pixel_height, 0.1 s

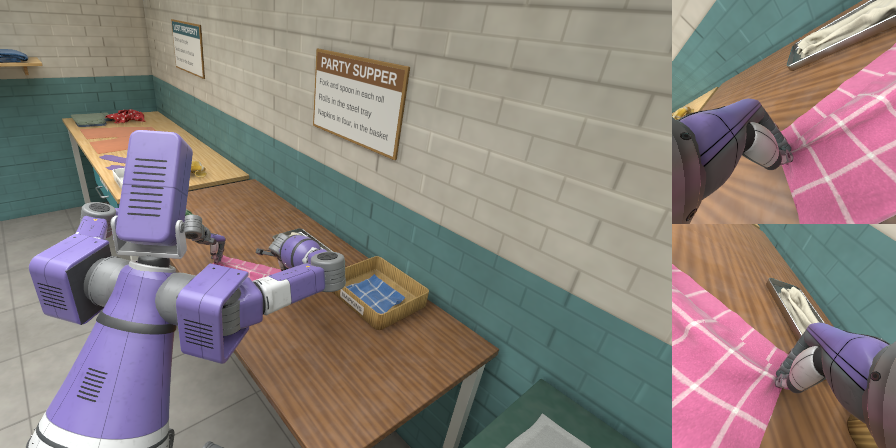R -123 910 1292, 1 100 2, 18 -3 98, 0, tips 13 37 125, 18 48 125, 4 48 125, -13 47 122. L -400 909 1375, 1 100 3, -38 4 -93, 0, tips 14 -37 124, 17 -50 125, 5 -47 124, -12 -47 122. Base. Camera 937, 3 46 89, 100 -7 0

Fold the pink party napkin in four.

R286275022500500500500t505525490i502486495m500494496r500500500 L218259023500500500500t504478491i502514494m500505498r500499500 B500500500
